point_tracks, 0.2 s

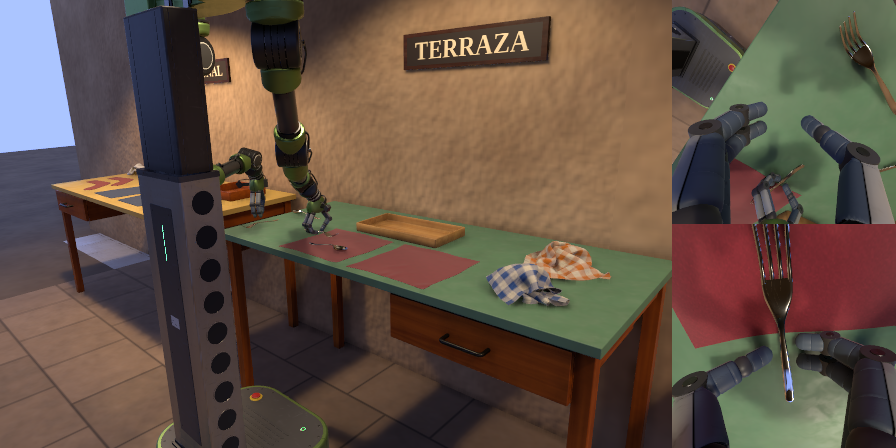R -71 35 1991, 5 96 26, -73 21 -65, 22, tips 0 -20 129, 12 19 130, -12 19 131. L -306 -49 1991, 4 96 26, 15 -26 95, 37, tips 0 28 145, 12 -26 147, -12 -26 147. Base. Camera 1355, -4 -96 -26
0: (315.7, 202.7, 1.960)
1: (321.3, 230.6, 2.005)
2: (313.4, 233.0, 1.978)
3: (0.000, -0.020, 0.129)
4: (0.012, 0.019, 0.130)
5: (-0.012, 0.019, 0.131)
10: (256.2, 181.3, 1.960)
11: (260.8, 209.2, 2.018)
12: (256.7, 212.5, 1.964)
13: (0.000, 0.028, 0.145)
14: (0.012, -0.026, 0.147)
15: (-0.012, -0.026, 0.147)
base: (0.000, 0.000, 0.000)

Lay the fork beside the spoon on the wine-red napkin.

0: (315.8, 203.7, 1.961)
1: (321.4, 231.6, 2.006)
2: (313.5, 233.9, 1.979)
10: (256.4, 181.3, 1.959)
11: (261.0, 209.2, 2.018)
12: (256.8, 212.6, 1.963)
14: (0.012, -0.027, 0.147)
